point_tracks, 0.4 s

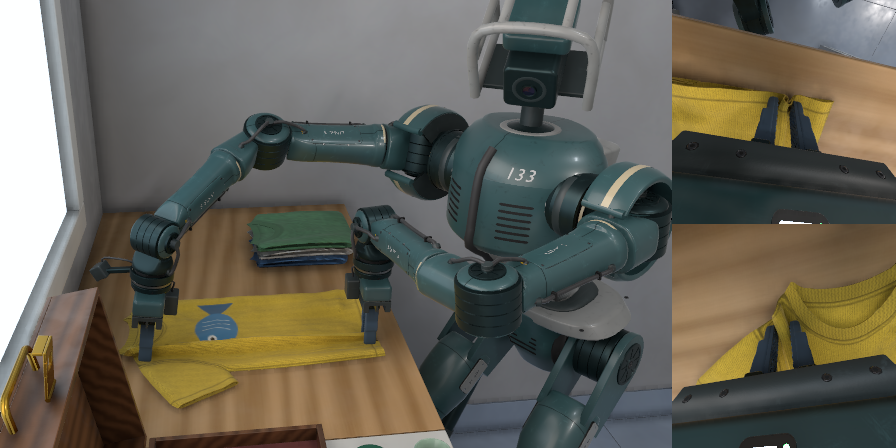R -318 211 1262, -16 92 37, -15 -39 91, 16. L 58 192 1327, -4 92 40, 13 40 -91, 16. Base. Camera 716, 2 -92 -40
0: (150.2, 285.3, 1.218)
1: (144.1, 354.7, 1.245)
2: (145.8, 342.9, 1.278)
10: (371.7, 271.4, 1.279)
11: (369.4, 337.6, 1.310)
12: (365.9, 326.7, 1.343)
base: (0.000, 0.000, 0.000)

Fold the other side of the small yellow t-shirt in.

0: (150.2, 286.7, 1.225)
1: (144.5, 354.8, 1.255)
2: (145.9, 344.9, 1.283)
10: (370.8, 272.1, 1.284)
11: (368.6, 337.4, 1.318)
12: (365.5, 327.9, 1.346)
